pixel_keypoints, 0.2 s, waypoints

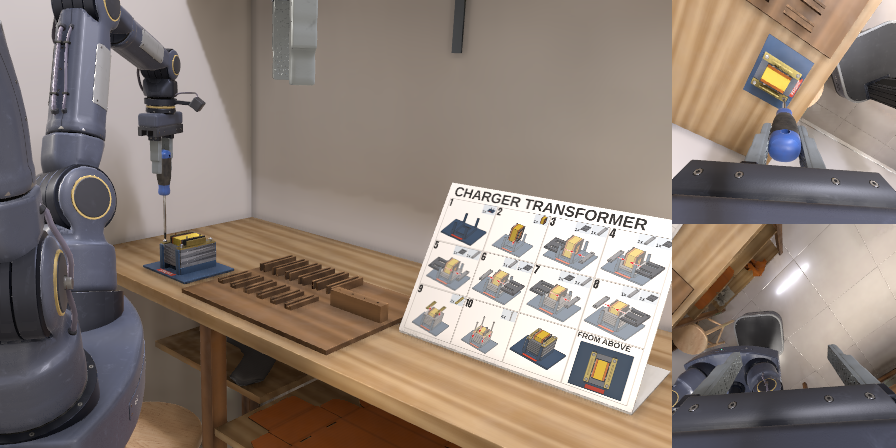R -40 -141 599, -3 97 25, 20 25 -95, 110. L -389 -127 1471, -4 97 25, -29 22 -93, 31. Base. Camera 493, 3 -97 -25

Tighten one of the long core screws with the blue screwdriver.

R457100500446265500466270500 L325333500326416502326411497 B500500500
